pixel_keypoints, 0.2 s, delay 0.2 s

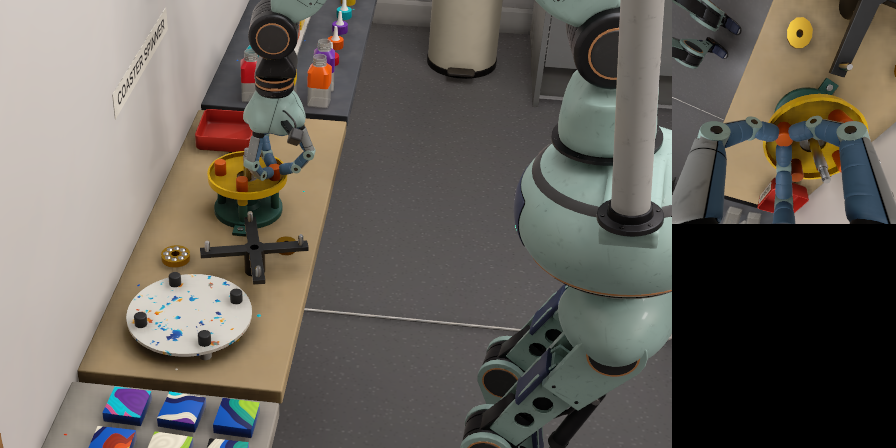R -99 -83 1792, -3 82 57, -99 -9 8, 13, tips 0 -15 132, 13 7 132, -12 7 132. Base. Camera 1840, 2 -82 -57

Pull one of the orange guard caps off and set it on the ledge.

R439291487445392488432390487t500514489i480489482m519489482 B500500500
